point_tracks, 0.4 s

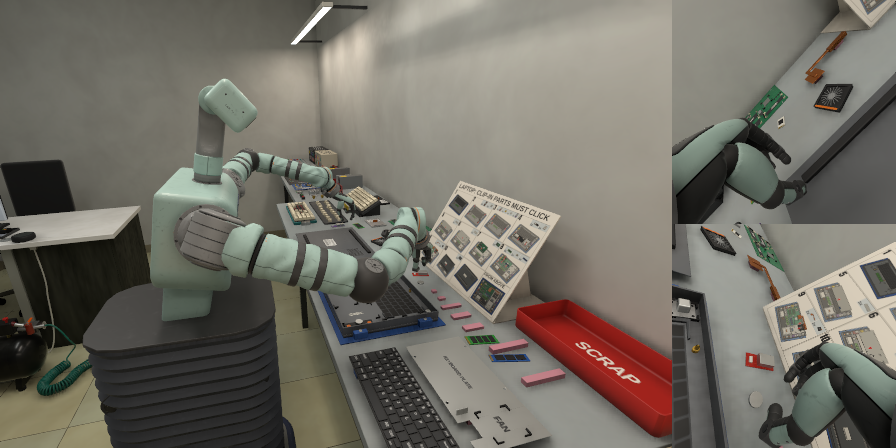R 255 135 1090, 3 95 31, 65 -25 72, 18, tips 13 18 90, 14 60 92, 5 36 63. L 44 -24 1489, 4 95 31, -97 11 -22, 13, tips 13 -21 104, 13 -58 105, 5 -37 62. Base. Camera 534, -3 -95 -32
0: (422.0, 230.1, 1.052)
1: (417.0, 270.1, 1.076)
2: (423.0, 265.8, 1.103)
3: (0.013, 0.018, 0.090)
4: (0.014, 0.060, 0.092)
5: (0.005, 0.036, 0.063)
10: (345.0, 188.4, 1.453)
11: (341.9, 217.6, 1.485)
12: (349.7, 216.8, 1.493)
13: (0.013, -0.021, 0.104)
14: (0.013, -0.058, 0.105)
15: (0.005, -0.037, 0.062)
base: (0.000, 0.000, 0.000)

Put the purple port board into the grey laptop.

0: (422.3, 230.4, 1.059)
1: (417.5, 270.1, 1.083)
2: (423.6, 265.8, 1.110)
4: (0.014, 0.060, 0.091)
5: (0.005, 0.037, 0.062)
10: (339.7, 187.9, 1.555)
11: (336.6, 215.1, 1.590)
12: (344.0, 214.3, 1.597)
13: (0.013, -0.022, 0.104)
14: (0.013, -0.057, 0.105)
15: (0.005, -0.037, 0.063)
